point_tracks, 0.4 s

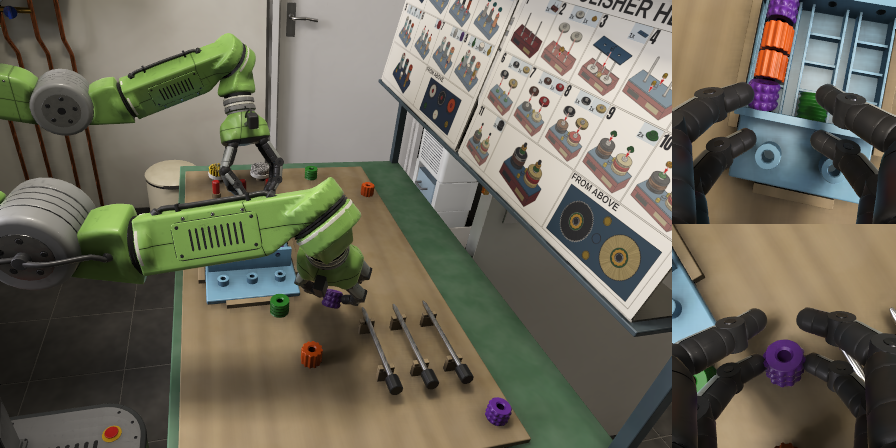R 0 99 781, 7 43 90, 96 23 -18, 19, tips 18 -18 145, 18 16 145, -18 22 146, -18 -22 146. L -160 -69 945, 17 98 11, -91 20 -35, 41, tips 18 29 147, 18 -28 146, -18 -28 146, -18 28 146. Base. Camera 582, 9 -83 -54
0: (328.5, 257.0, 0.673)
1: (323.4, 280.8, 0.785)
2: (346.1, 286.7, 0.777)
3: (0.018, -0.018, 0.145)
4: (0.018, 0.016, 0.145)
5: (-0.018, 0.022, 0.146)
6: (-0.018, -0.022, 0.146)
10: (242.8, 127.3, 0.931)
11: (239.2, 190.7, 0.934)
12: (269.1, 185.5, 0.955)
13: (0.018, 0.029, 0.147)
14: (0.018, -0.028, 0.146)
15: (-0.018, -0.028, 0.146)
16: (-0.018, 0.028, 0.146)
base: (0.000, 0.000, 0.000)

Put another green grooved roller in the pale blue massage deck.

0: (324.2, 218.5, 0.762)
1: (315.4, 258.5, 0.859)
2: (335.9, 263.7, 0.851)
4: (0.018, 0.016, 0.144)
5: (-0.018, 0.015, 0.144)
6: (-0.018, -0.015, 0.145)
10: (256.5, 118.8, 1.035)
11: (264.7, 173.8, 1.017)
12: (290.5, 165.7, 1.049)
13: (0.018, 0.030, 0.147)
14: (0.018, -0.030, 0.146)
15: (-0.018, -0.029, 0.147)
16: (-0.018, 0.030, 0.146)
